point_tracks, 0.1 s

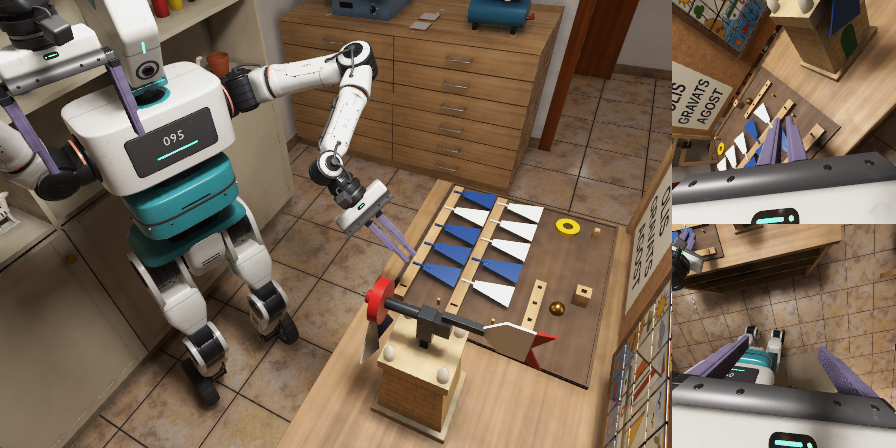R -379 -124 708, 8 72 69, -75 50 -44, 128. L 157 66 988, 69 71 15, -72 68 13, 9. Base. Camera 888, -8 -72 -69
0: (56.7, 72.2, 0.625)
1: (139.0, 125.5, 0.741)
2: (46.9, 165.2, 0.676)
10: (369.5, 214.1, 0.970)
11: (401.4, 257.4, 0.990)
12: (411.4, 248.5, 0.986)
base: (0.000, 0.000, 0.000)

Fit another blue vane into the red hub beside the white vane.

0: (56.8, 72.1, 0.626)
1: (139.1, 125.4, 0.741)
2: (46.9, 165.1, 0.676)
10: (380.0, 209.8, 0.996)
11: (411.0, 252.3, 1.014)
12: (419.3, 242.9, 1.021)
